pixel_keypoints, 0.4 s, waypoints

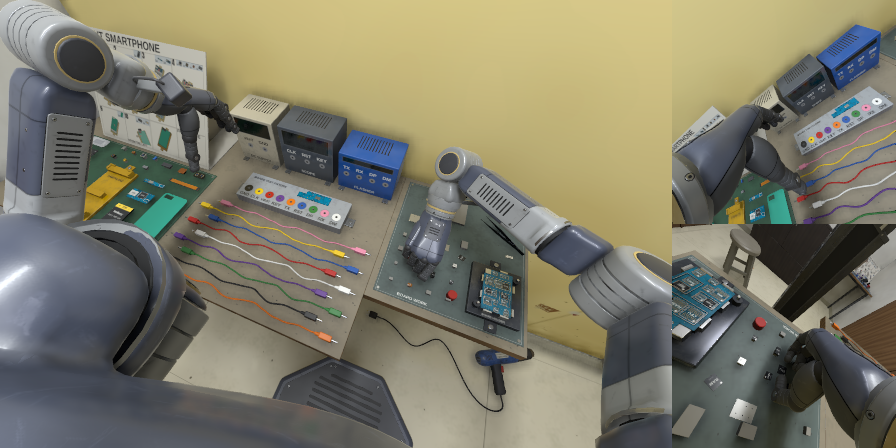R 202 98 625, -1 59 81, -42 73 -54, 12, tips 18 28 107, 17 66 108, 7 44 73, -10 41 63, -21 39 58. L -229 -148 505, 0 56 83, -37 77 -52, 96, tips 15 12 123, 21 -106 124, 4 -106 125, -13 -107 122, -28 -104 102. Base. Camera 571, 0 -56 -83

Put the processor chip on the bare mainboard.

R601520503587552506582571500t500499500i500500500m499500502r500499502l500500501 L349286500358411500396355500 B500500500
